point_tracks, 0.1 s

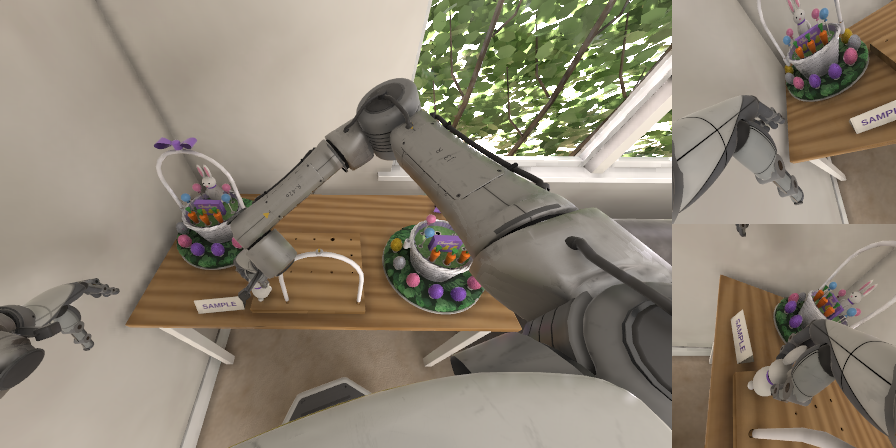R -225 158 644, 0 66 75, -81 -44 38, 34, tips 14 25 134, 26 75 135, 7 75 136, -10 44 65. L -542 211 524, 0 66 76, 30 72 -62, 104, tips 9 10 133, 25 -112 135, 6 -113 135, -11 -113 131. Base. Head -17 49. Camera 720, 0 -66 -75
0: (242.9, 255.4, 0.553)
1: (262.3, 283.9, 0.633)
2: (249.3, 273.7, 0.654)
3: (0.014, 0.025, 0.134)
4: (0.026, 0.075, 0.135)
5: (0.007, 0.075, 0.136)
6: (-0.010, 0.044, 0.065)
10: (50.9, 292.7, 0.433)
11: (89.6, 343.1, 0.485)
12: (108.6, 290.4, 0.562)
13: (0.009, 0.010, 0.133)
14: (0.025, -0.112, 0.135)
15: (0.006, -0.113, 0.135)
16: (-0.011, -0.113, 0.131)
base: (0.000, 0.000, 0.000)
head: (-0.298, 0.851)

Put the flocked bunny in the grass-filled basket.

0: (240.6, 250.9, 0.540)
1: (258.8, 279.2, 0.623)
2: (249.2, 271.7, 0.638)
3: (0.015, 0.030, 0.134)
4: (0.026, 0.073, 0.135)
5: (0.007, 0.071, 0.135)
10: (50.9, 292.7, 0.433)
11: (89.7, 343.1, 0.485)
12: (108.6, 290.4, 0.562)
head: (-0.296, 0.851)
